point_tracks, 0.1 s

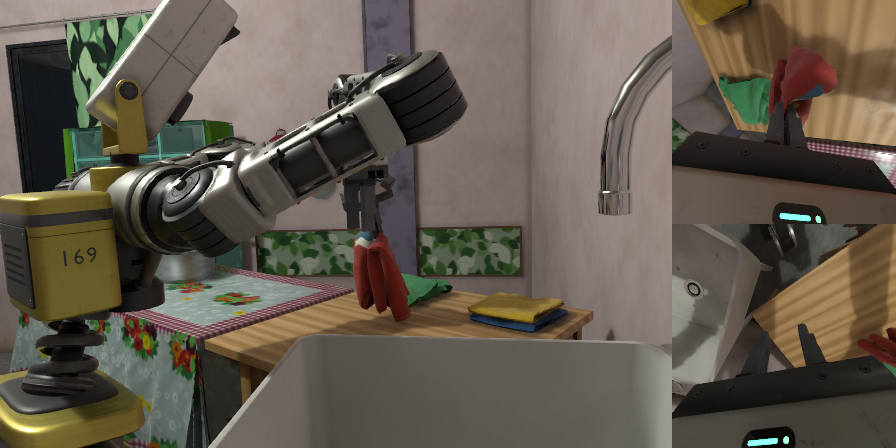R 40 -2 899, 5 99 11, -46 -8 89, 39. L 95 19 1288, 26 90 34, -86 38 -34, 4. Base. Camera 400, -5 -99 -12
0: (356.2, 148.4, 0.886)
1: (368.6, 223.1, 0.873)
2: (351.0, 220.4, 0.925)
10: (362.9, 184.0, 1.247)
11: (371.1, 232.9, 1.284)
12: (379.5, 229.1, 1.292)
base: (0.000, 0.000, 0.000)

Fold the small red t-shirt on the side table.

0: (356.2, 148.2, 0.886)
1: (368.6, 222.8, 0.873)
2: (350.9, 220.2, 0.925)
10: (362.8, 185.0, 1.250)
11: (372.0, 233.7, 1.286)
12: (378.6, 230.0, 1.296)
